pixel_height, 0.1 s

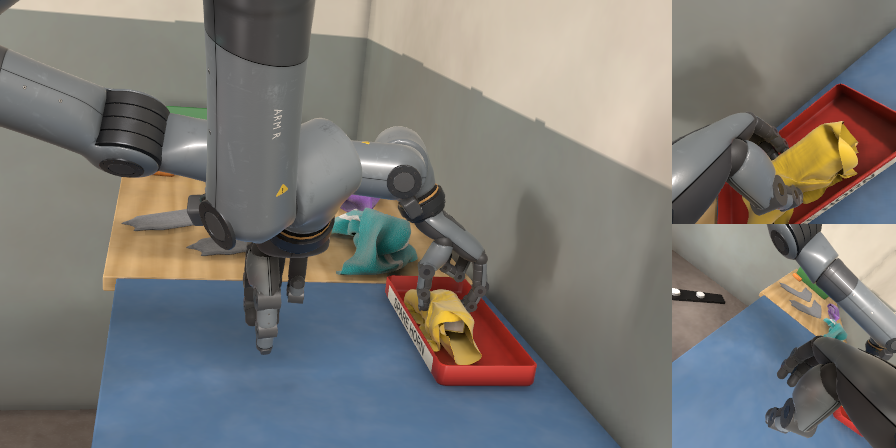R -39 363 781, -1 100 1, -15 -1 99, 40, tips 17 18 124, 26 75 124, 6 75 124, -13 40 67. L 201 446 1085, -7 100 -1, -99 -7 -14, 38, tips 16 -15 124, 26 -69 125, 6 -70 125, -13 -42 57. Camera 494, 3 30 95, 100 -10 0

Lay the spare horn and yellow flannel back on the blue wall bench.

R261323132500500500499t500500500i500500500m500500500r500500500 L447279083502498490485t503468492i499516495m500515494r500499499
